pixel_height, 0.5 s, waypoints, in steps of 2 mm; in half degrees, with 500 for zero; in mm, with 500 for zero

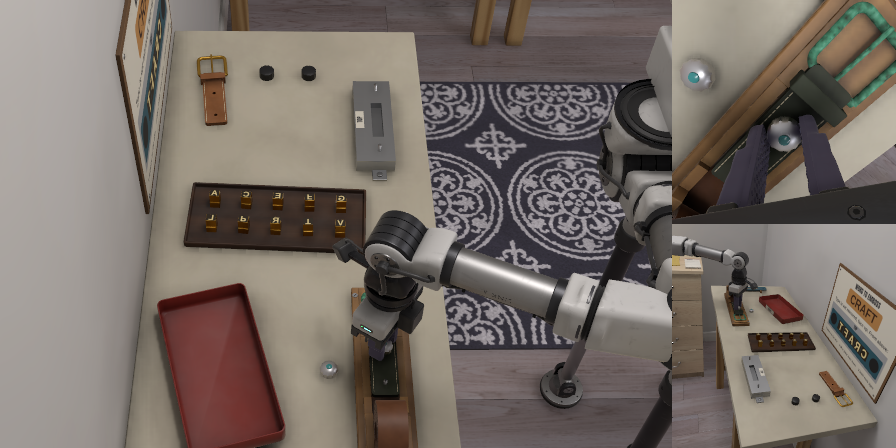R 100 1166 734, 0 100 0, 54 0 84, 25. Camera 1990, 2 78 63, 100 -3 0

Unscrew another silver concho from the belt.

R383341412500362500496
